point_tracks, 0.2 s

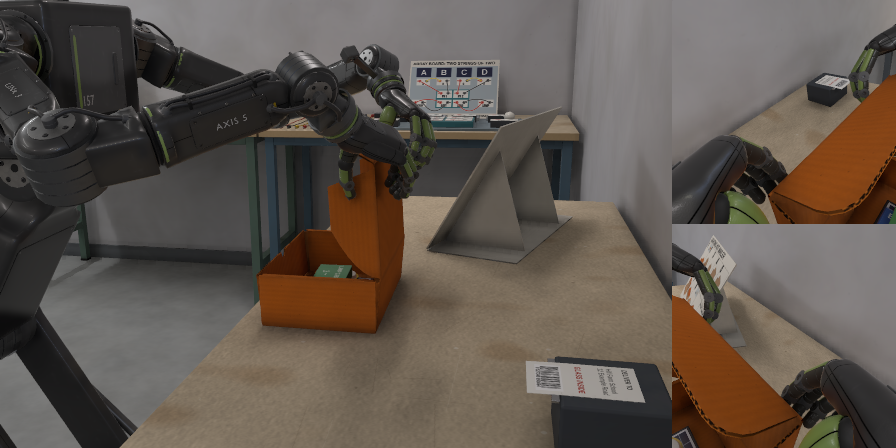R 52 -56 1043, -3 74 67, 95 -19 25, 48, tips 12 15 124, 22 78 126, 4 78 125, -13 78 121, -27 80 109. L 105 -115 1258, -22 96 -16, -74 -5 67, 47, tips 13 -15 124, 21 -77 125, 4 -77 125, -13 -78 121, -28 -80 109. Base. Camera 434, -2 -97 -25
0: (376.3, 115.8, 0.962)
1: (348.6, 189.0, 1.034)
2: (392.3, 180.8, 1.052)
3: (0.012, 0.015, 0.124)
4: (0.022, 0.078, 0.126)
5: (0.004, 0.078, 0.125)
6: (-0.013, 0.078, 0.121)
7: (-0.027, 0.080, 0.109)
10: (408.4, 94.1, 1.277)
11: (379.8, 157.8, 1.280)
12: (410.0, 157.6, 1.235)
13: (0.013, -0.015, 0.124)
14: (0.021, -0.077, 0.125)
15: (0.004, -0.077, 0.125)
16: (-0.013, -0.078, 0.121)
17: (-0.028, -0.080, 0.109)
base: (0.000, 0.000, 0.000)

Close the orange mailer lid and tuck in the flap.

0: (365.2, 117.1, 0.968)
1: (344.1, 191.2, 1.040)
2: (385.4, 180.9, 1.056)
3: (0.017, 0.017, 0.124)
10: (399.6, 94.8, 1.279)
11: (375.3, 159.9, 1.280)
12: (404.1, 157.7, 1.235)
13: (0.016, -0.017, 0.125)
14: (0.020, -0.078, 0.125)
16: (-0.013, -0.077, 0.121)
17: (-0.027, -0.080, 0.109)
